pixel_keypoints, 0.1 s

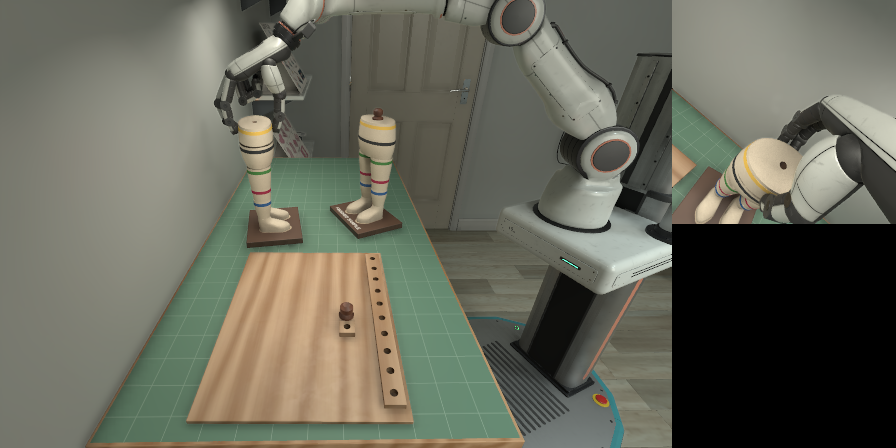R -193 -237 813, -4 87 50, -98 5 -17, 73, tips 21 19 177, 34 113 178, 9 113 177, -14 61 79, -31 59 72. Base. Camera 492, 1 -87 -50

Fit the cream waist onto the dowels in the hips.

R415269501439351501397351500t500499500i500503500m500502500r500500500l501500500 B500500500
